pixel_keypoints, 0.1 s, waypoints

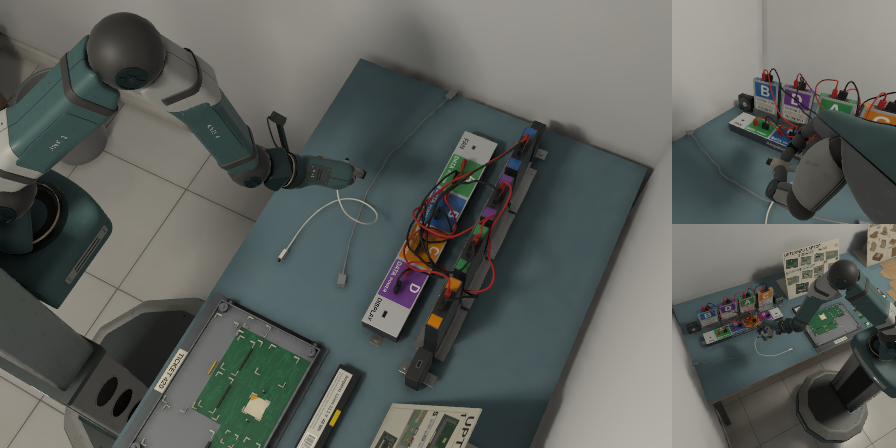R 18 -108 1477, 28 -13 95, 92 30 -23, 2, tips 19 34 106, 18 57 108, 7 45 62. Base. Camera 1431, -7 -44 -89

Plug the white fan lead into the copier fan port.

R518393485531387486539391487t500505498i500495498m500499501 B499500500
